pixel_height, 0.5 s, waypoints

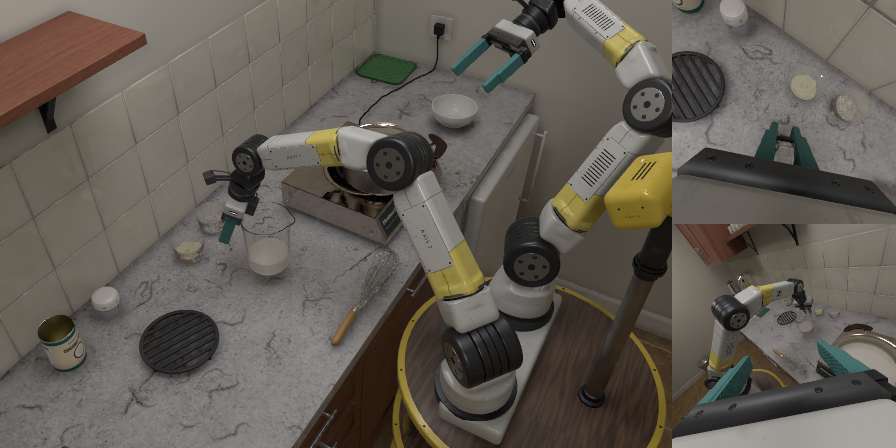R 297 718 1284, -74 53 -42, -40 16 90, 110. L -274 1081 1171, -35 94 5, 14 0 99, 22. Camera 1205, 0 67 74, 100 1 0

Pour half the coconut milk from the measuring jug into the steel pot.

R502062511500500500500 L243186221501490504478
